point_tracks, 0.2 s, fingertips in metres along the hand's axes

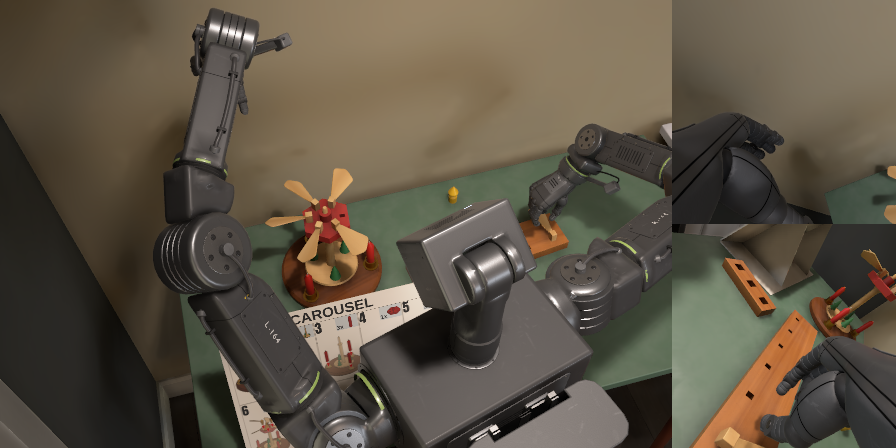R 439 -10 1638, 7 60 80, -93 32 -17, 12, tips 13 22 104, 13 57 105, 6 36 63, -9 34 56, -18 33 50. L -166 -213 1226, 6 59 80, 48 69 -54, 81, tips 13 10 103, 18 -89 104, 3 -90 105, -11 -90 102, -24 -88 86. Base. Camera 1439, -6 -59 -80
0: (552.7, 181.7, 1.542)
1: (550.4, 215.9, 1.640)
2: (536.9, 220.8, 1.635)
3 thumb: (0.013, 0.022, 0.104)
4 index: (0.013, 0.057, 0.105)
5 middle: (0.006, 0.036, 0.063)
6 ring: (-0.009, 0.034, 0.056)
7 little: (-0.018, 0.033, 0.050)
10: (215.7, 27.7, 1.130)
11: (243.0, 107.5, 1.199)
12: (217.0, 69.5, 1.254)
13 thumb: (0.013, 0.010, 0.103)
14 index: (0.018, -0.089, 0.104)
15 middle: (0.003, -0.090, 0.105)
16 ring: (-0.011, -0.090, 0.102)
17 little: (-0.024, -0.088, 0.086)
base: (0.000, 0.000, 0.000)

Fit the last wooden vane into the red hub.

0: (563.7, 188.2, 1.561)
1: (561.9, 221.7, 1.659)
2: (548.4, 226.5, 1.654)
5 middle: (0.005, 0.036, 0.063)
7 little: (-0.017, 0.033, 0.050)
10: (215.4, 27.7, 1.130)
11: (242.8, 107.5, 1.199)
12: (216.8, 69.6, 1.254)
